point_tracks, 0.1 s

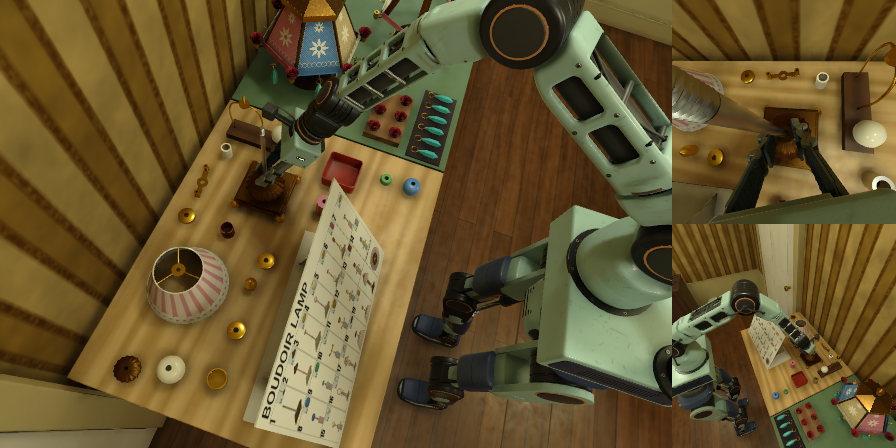R -159 -115 964, -59 36 72, -2 -90 43, 26. Base. Camera 929, 11 -42 -90
0: (291.6, 145.4, 0.878)
1: (263.3, 180.5, 0.954)
2: (264.3, 163.0, 0.974)
base: (0.000, 0.000, 0.000)

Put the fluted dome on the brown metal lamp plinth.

0: (291.8, 146.9, 0.883)
1: (263.7, 180.4, 0.962)
2: (264.6, 165.2, 0.979)
